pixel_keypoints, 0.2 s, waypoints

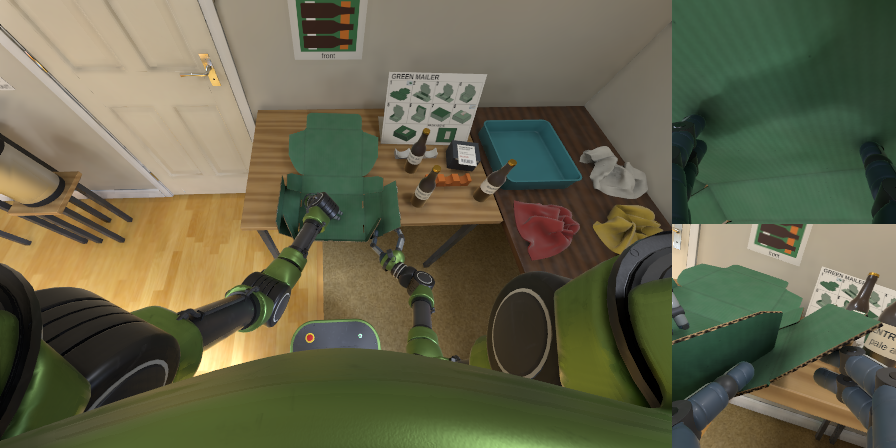R 187 28 946, -13 -88 46, 92 -28 -29, 51, tips 0 -34 145, 12 35 146, -12 32 146. L -51 -64 1033, 22 9 97, -88 -42 23, 126, tips 0 75 146, 12 -74 147, -12 -74 147. Base. Camera 913, 2 -45 -89

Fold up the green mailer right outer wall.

R551551474544510489550505489t500516498i500484497m500487498 L478471510473469507500488510t500489504i500521506m500500500 B500500500
